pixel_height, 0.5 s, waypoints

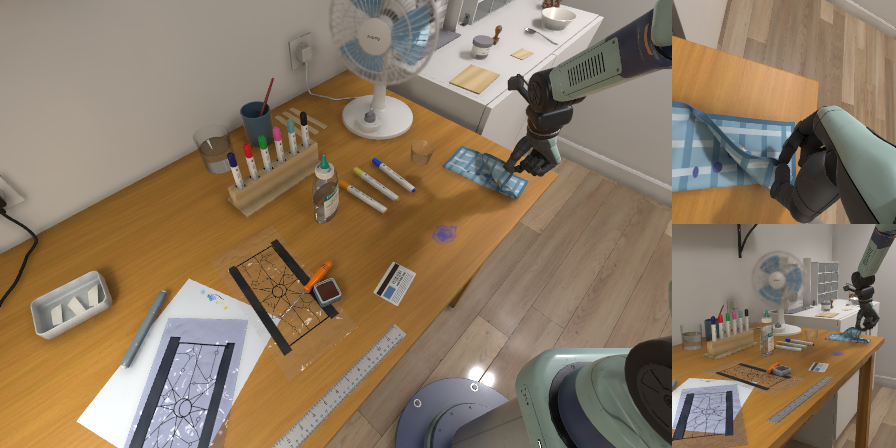R 411 574 593, -37 92 -13, 87 39 31, 0, tips 17 35 106, 20 49 107, 7 44 64, -10 41 57, -22 41 52. Camera 619, -1 79 61, 100 1 0

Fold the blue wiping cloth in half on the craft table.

R522174027492500525501t500505498i501495497m500501499r499501499l500501500
